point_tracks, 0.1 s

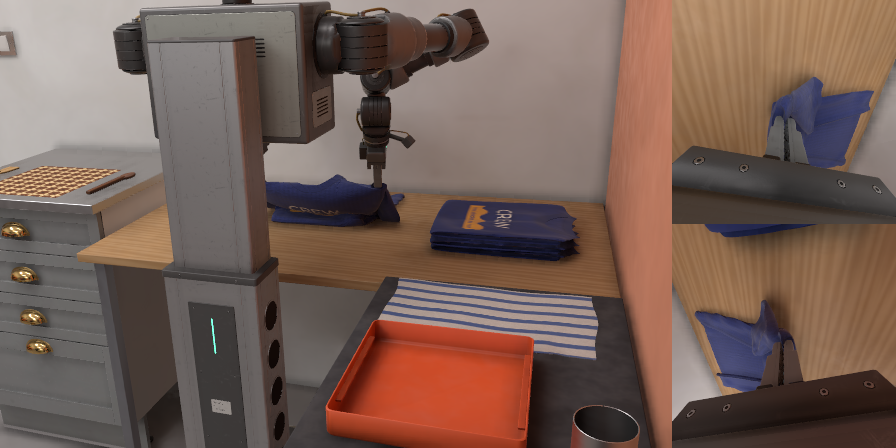R 112 -113 1776, 6 80 60, -9 60 -79, 3. L -217 -137 1880, 18 81 56, 46 -57 68, 3. Base. Camera 628, -4 -94 -33
0: (375.8, 141.3, 1.704)
1: (377.0, 178.1, 1.785)
2: (376.7, 182.9, 1.767)
10: (247.3, 137.1, 1.813)
11: (260.3, 172.4, 1.888)
12: (255.8, 176.7, 1.872)
base: (0.000, 0.000, 0.000)

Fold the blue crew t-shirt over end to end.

0: (375.0, 140.9, 1.696)
1: (376.4, 178.0, 1.777)
2: (376.2, 182.2, 1.761)
10: (246.1, 136.7, 1.806)
11: (259.1, 172.2, 1.880)
12: (255.1, 176.1, 1.866)
base: (-0.044, 0.000, 0.001)
